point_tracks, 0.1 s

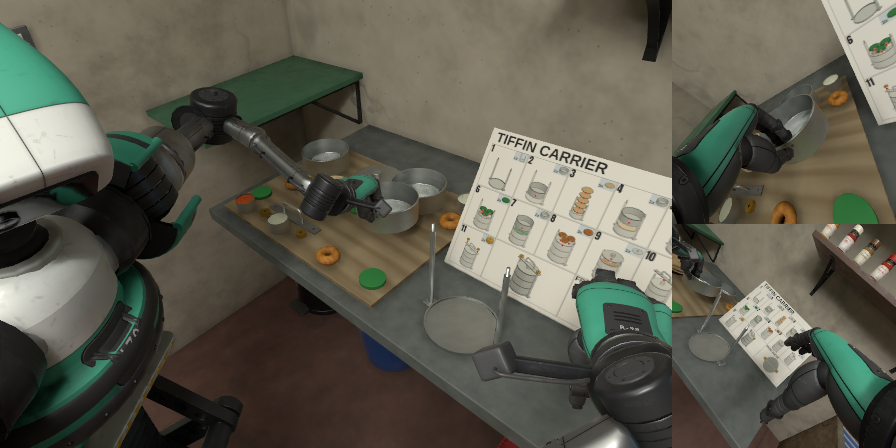R 265 128 498, 23 50 83, 30 -85 43, 96, tips 15 -12 123, 21 106 124, 4 106 125, -13 107 122, -28 104 102. L 76 -19 973, 24 55 80, -38 81 -44, 0, tips 15 -40 124, 25 -53 125, 6 -55 125, -10 -40 60, -21 -40 55. Base. Camera 706, -10 -79 -60
0: (609.5, 301.5, 0.399)
1: (576.8, 396.3, 0.473)
2: (584.1, 292.4, 0.523)
3: (0.015, -0.012, 0.123)
4: (0.021, 0.106, 0.124)
5: (0.004, 0.106, 0.125)
6: (-0.013, 0.107, 0.122)
7: (-0.028, 0.104, 0.102)
10: (359.6, 177.9, 0.878)
11: (369.3, 217.7, 0.969)
12: (372.6, 210.1, 0.978)
13: (0.015, -0.040, 0.124)
14: (0.025, -0.053, 0.125)
15: (0.006, -0.055, 0.125)
16: (-0.010, -0.040, 0.060)
17: (-0.021, -0.040, 0.055)
base: (0.000, 0.000, 0.000)

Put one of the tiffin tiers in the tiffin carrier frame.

0: (609.6, 301.8, 0.399)
1: (577.0, 396.6, 0.473)
2: (584.2, 292.6, 0.523)
10: (363.6, 160.4, 0.842)
11: (375.8, 203.4, 0.932)
12: (380.4, 195.9, 0.939)
13: (0.021, -0.076, 0.103)
14: (0.019, -0.033, 0.115)
15: (0.005, -0.035, 0.114)
16: (-0.010, -0.041, 0.057)
17: (-0.021, -0.041, 0.053)
base: (0.000, 0.000, -0.001)
